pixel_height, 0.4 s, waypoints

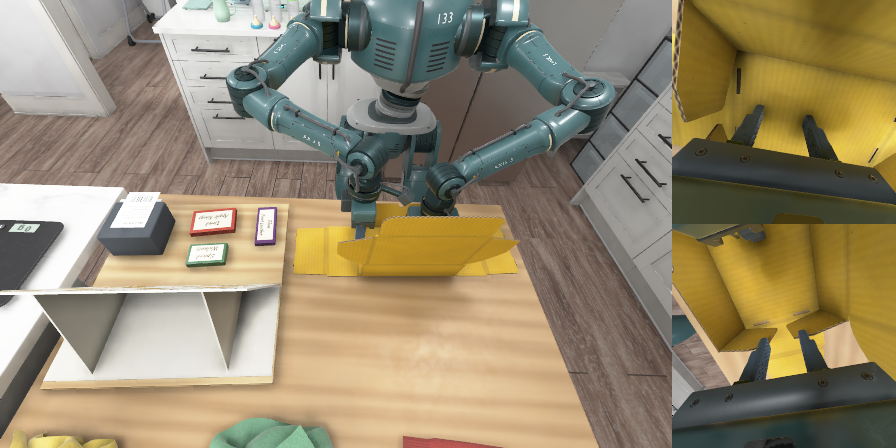R 62 573 455, -1 100 0, -2 0 -100, 40. L 227 645 458, 0 100 -9, -100 0 3, 55. Base. Camera 660, 1 77 64, 100 -2 0

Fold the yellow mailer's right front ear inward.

R357234067501500500472 L421249002501500500501 B500500500
